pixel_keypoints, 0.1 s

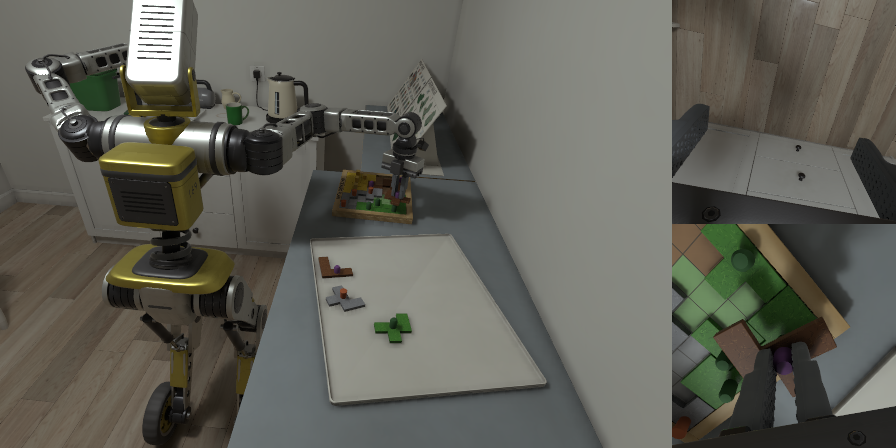R 187 -93 1199, -5 84 53, 81 34 -47, 14. L -613 -379 1375, -4 84 54, -99 -9 5, 110. Base. Camera 644, 4 -84 -54

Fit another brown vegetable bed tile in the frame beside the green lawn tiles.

R565386541557439536563441543 L316281500 B500500500
